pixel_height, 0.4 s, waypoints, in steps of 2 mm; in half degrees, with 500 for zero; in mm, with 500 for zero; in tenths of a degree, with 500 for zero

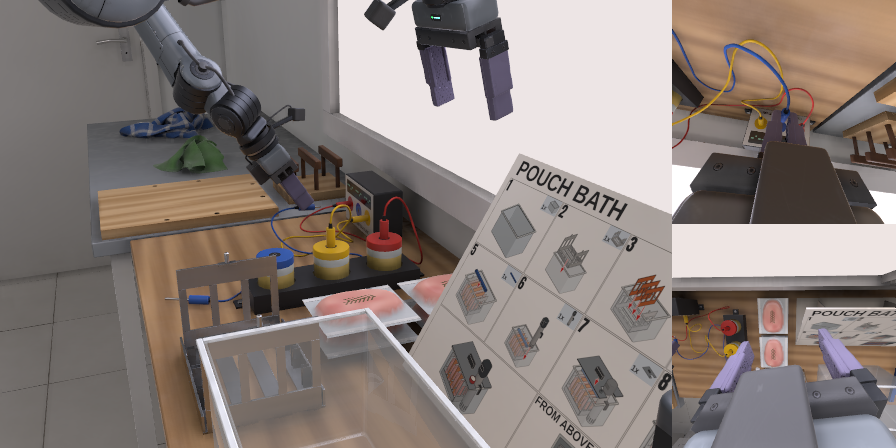R 156 147 809, 24 96 14, 50 0 -87, 94. L -69 396 1195, 52 84 18, -35 1 94, 10. Base. Camera 1274, -1 35 94, 100 2 0

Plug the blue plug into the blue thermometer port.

R469099564 L334205427505501491490 B500500500
